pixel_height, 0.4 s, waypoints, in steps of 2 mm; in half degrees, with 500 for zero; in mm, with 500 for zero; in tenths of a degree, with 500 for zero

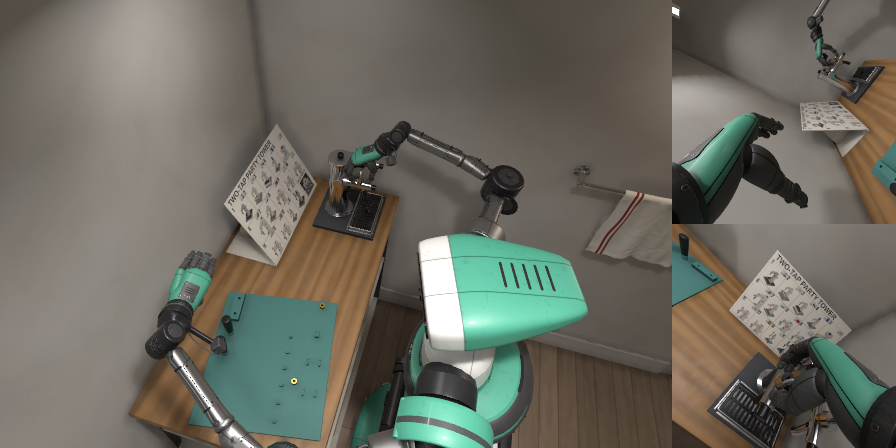R 99 1052 1083, 0 100 1, -99 0 14, 34, tips 16 22 124, 24 70 125, 7 72 125, -10 40 66, -22 39 59. L -308 923 593, -25 76 60, -39 49 -78, 96, tips 15 12 123, 21 -106 124, 4 -106 125, -13 -107 122, -28 -104 102. Base. Camera 2084, 1 76 65, 100 -2 0

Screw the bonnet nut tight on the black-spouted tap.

R364171516500500500499t499501500m499498499r500500500l501500499 L199282581 B500500501
